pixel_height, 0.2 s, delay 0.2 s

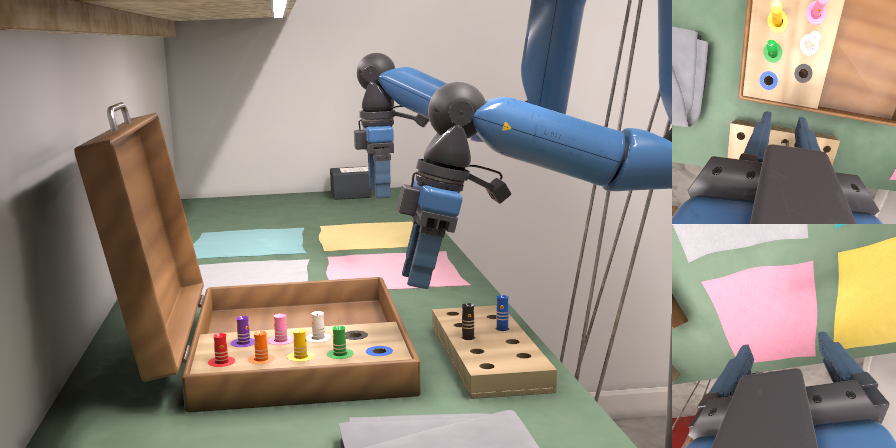R 74 288 1592, 0 100 0, -8 0 100, 94. L 96 313 1060, -26 97 -2, -7 1 100, 36. Base. Camera 449, -1 22 98, 100 4 0

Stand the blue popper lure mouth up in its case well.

R378186161 L469263134501500500500 B500500500
